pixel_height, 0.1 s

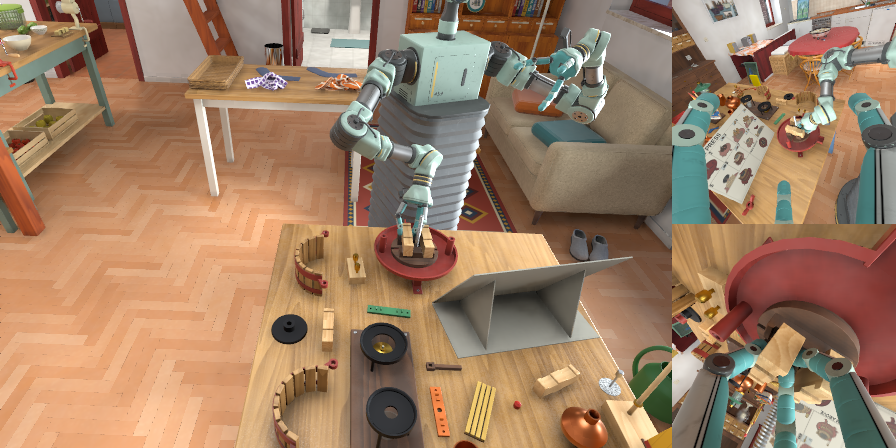R 262 831 1048, -20 79 -58, 98 16 -13, 22, tips 0 -30 152, 10 10 147, -9 9 147. L 605 399 1219, -79 32 -52, -61 -28 74, 142, tips 0 82 147, 71 -41 147, -71 -41 147. Base. Camera 940, 2 61 79, 100 -3 0

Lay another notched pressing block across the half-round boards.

R409231107501500500485t500517495i504490500m502492498 L539081541 B500500500
